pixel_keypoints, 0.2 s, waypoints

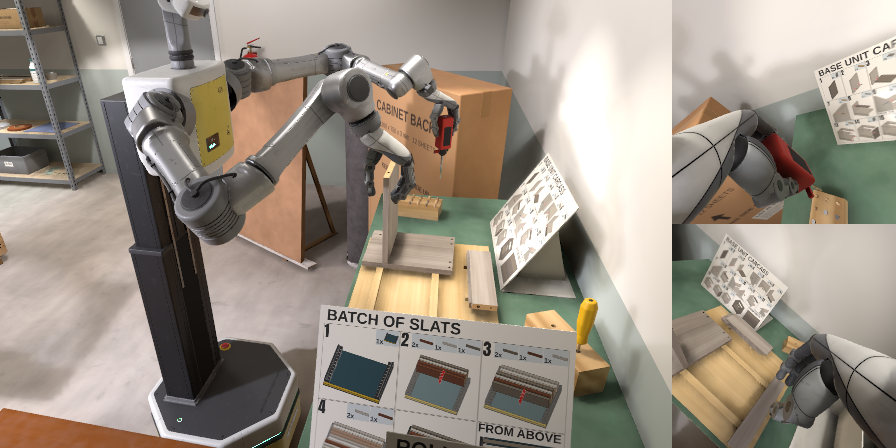R 103 -70 1024, -14 86 49, 99 14 2, 32, tips 15 26 135, 25 75 135, 6 75 136, -11 75 132. L 359 -306 1582, 3 89 45, -94 18 -28, 35, tips 14 -25 134, 22 -76 136, 5 -76 136, -11 -69 131. Base. Camera 1509, -3 -89 -45

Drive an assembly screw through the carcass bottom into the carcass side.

R557371500532447500559452500t500500500i500501500m501500500r500500500 L609307500601362501612360499t505449476i499534486m501519493r499500500 B500500500
